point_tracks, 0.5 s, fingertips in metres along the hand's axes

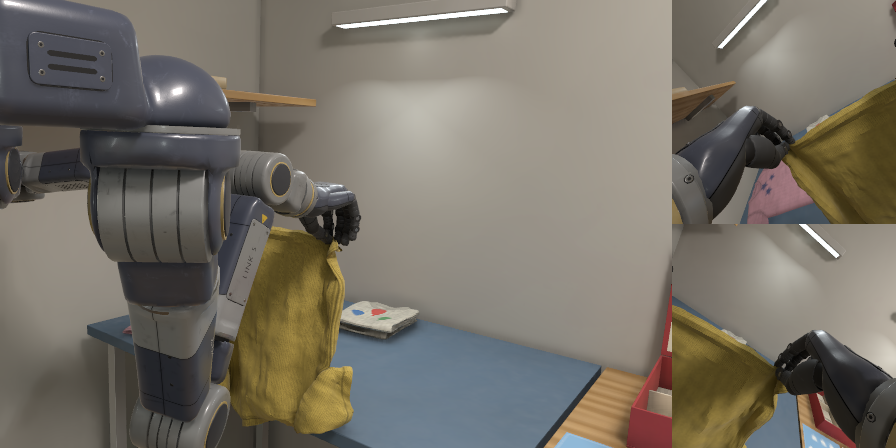R -11 23 927, 22 76 62, 48 -63 61, 0, tips 18 46 121, 24 58 126, 4 54 125, -13 49 121, -28 51 109. L -191 -3 1043, 32 77 55, -48 63 -61, 0, tips 14 -51 120, 26 -54 125, 2 -57 127, -13 -49 122, -28 -50 109. Base. Camera 484, 4 -99 -16
0: (310.3, 177.7, 0.853)
1: (325.3, 241.2, 0.921)
2: (331.3, 233.2, 0.933)
3 thumb: (0.018, 0.046, 0.121)
4 index: (0.024, 0.058, 0.126)
5 middle: (0.004, 0.054, 0.125)
6 ring: (-0.013, 0.049, 0.121)
7 little: (-0.028, 0.051, 0.109)
10: (201.2, 167.4, 0.977)
11: (227.3, 225.0, 1.037)
12: (233.7, 218.1, 1.049)
13 thumb: (0.014, -0.051, 0.120)
14 index: (0.026, -0.054, 0.125)
15 middle: (0.002, -0.057, 0.127)
16 ring: (-0.013, -0.049, 0.122)
17 little: (-0.028, -0.050, 0.109)
base: (0.000, 0.000, 0.000)

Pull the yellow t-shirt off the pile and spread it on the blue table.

0: (331.7, 206.5, 0.910)
1: (343.5, 265.4, 0.976)
2: (348.9, 257.8, 0.989)
3 thumb: (0.020, 0.072, 0.107)
4 index: (0.020, 0.036, 0.117)
5 middle: (0.005, 0.045, 0.120)
10: (225.6, 193.8, 1.035)
11: (248.2, 247.7, 1.093)
12: (254.2, 241.1, 1.105)
13 thumb: (0.019, -0.074, 0.107)
14 index: (0.020, -0.036, 0.117)
15 middle: (0.004, -0.044, 0.120)
16 ring: (-0.013, -0.050, 0.122)
17 little: (-0.027, -0.050, 0.109)
